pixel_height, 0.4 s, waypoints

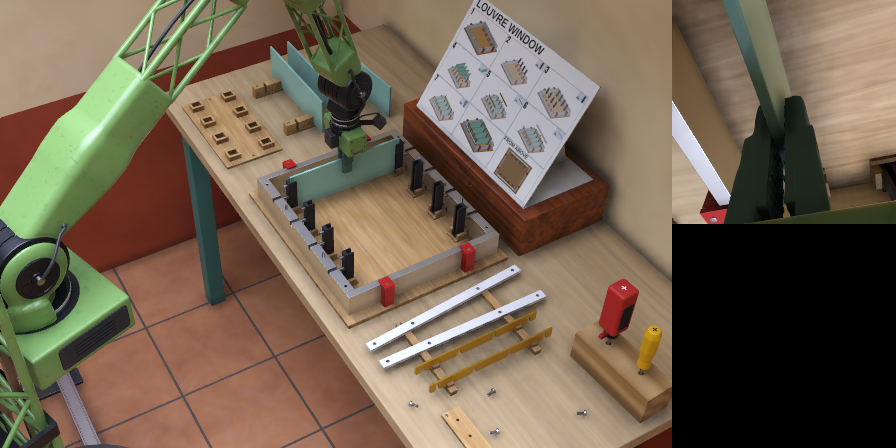R 12 1434 1686, 0 100 0, 48 0 -87, 5. Base. Camera 1493, 0 69 73, 100 1 0

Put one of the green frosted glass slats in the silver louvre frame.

R344170059500500500517
